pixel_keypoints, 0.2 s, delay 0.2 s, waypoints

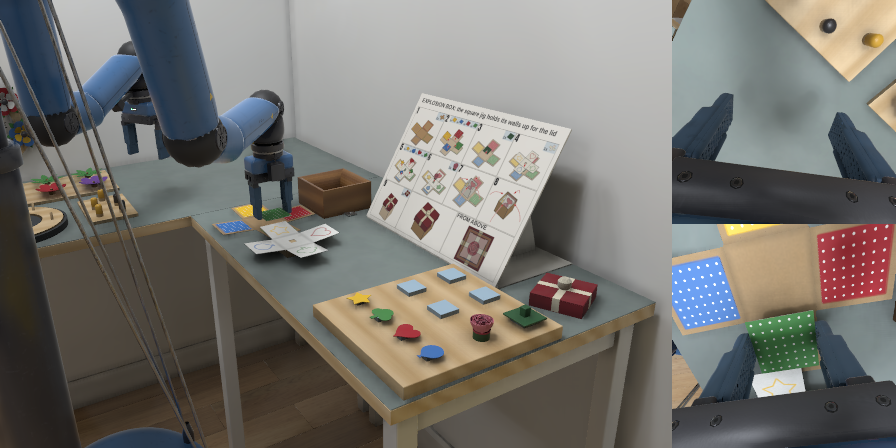R -139 -31 1403, 3 93 37, 87 -21 45, 59. L -459 -178 1567, 3 93 37, -86 -17 49, 94. Base. Camera 533, -3 -93 -37

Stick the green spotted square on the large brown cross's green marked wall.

R436417494424501496455491494 L306317500 B500500500
